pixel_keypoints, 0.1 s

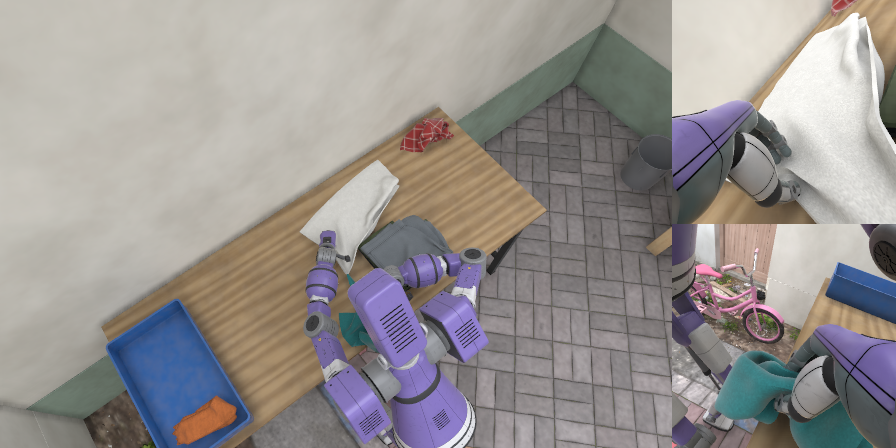R 173 382 1913, 22 63 75, -77 59 -26, 8, tips 11 36 124, 19 59 125, 5 59 125, -13 57 121. L -16 87 2136, 5 30 95, 4 95 -31, 30, tips 15 -24 124, 21 -70 126, 4 -70 125, -12 -70 121. Base. Camera 1983, -5 -43 -90

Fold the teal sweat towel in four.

R541629500548651497545656499t509539480i501476489m500488495r501495498 L492521506494537507494525505t497480495i500501500m500500500r500500500 B500500500
